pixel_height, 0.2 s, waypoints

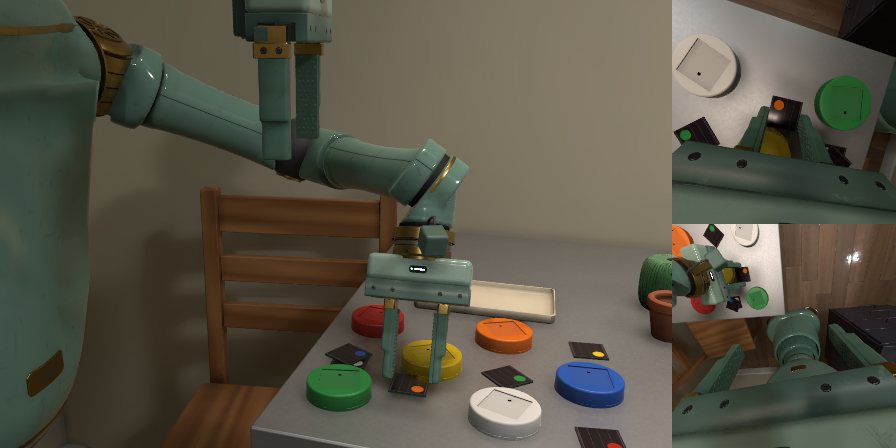R -35 71 541, 0 100 0, -15 0 -99, 110. L 82 337 635, -10 92 -38, -97 0 25, 39. Camera 357, 0 27 96, 100 0 0

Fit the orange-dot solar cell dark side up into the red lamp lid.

R293132287 L408340045500503500462
